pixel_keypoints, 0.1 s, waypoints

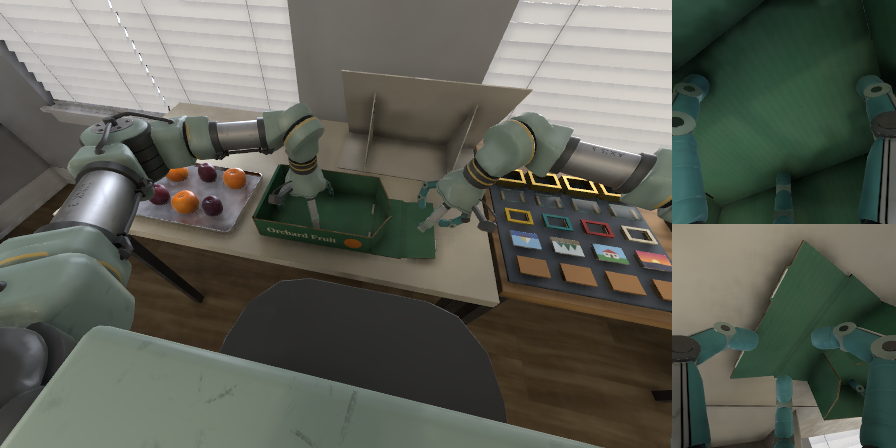R 222 -12 597, -31 52 80, -93 -33 -15, 55, tips 0 -34 136, 31 18 137, -31 18 137. L -71 -37 659, -1 59 81, -98 -17 12, 142, tips 0 81 147, 71 -41 146, -71 -42 147. Base. Head 12 54. Camera 524, 0 -59 -81

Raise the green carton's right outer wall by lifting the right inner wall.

R628460543602509539576489526t500497503i502501503m498501503 L469437527447479522501492523t500487504i473505506m516500504 B500500500 E496499
